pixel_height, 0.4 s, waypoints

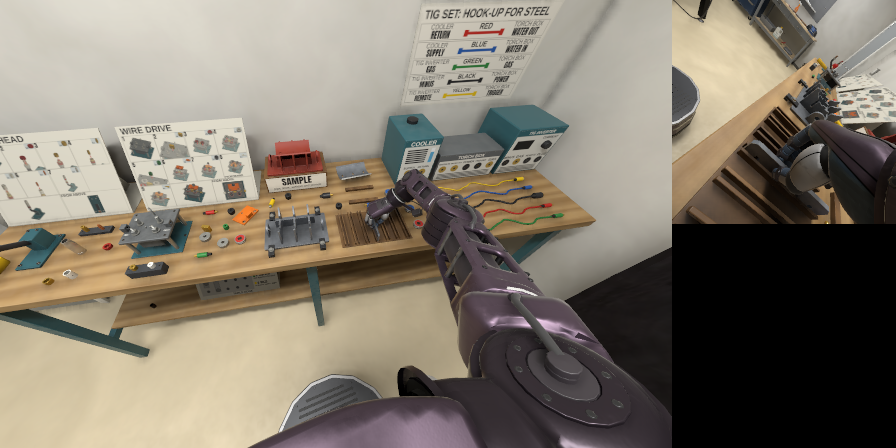R 135 604 498, -1 100 7, -99 0 -17, 0, tips 12 34 103, 19 46 105, 5 46 105, -8 35 48, -18 35 43. Base. Head -19 50. Camera 637, 0 77 64, 100 0 0

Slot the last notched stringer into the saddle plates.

R376216078500501500500t506537474i496477487m498479486r500500500l500500500
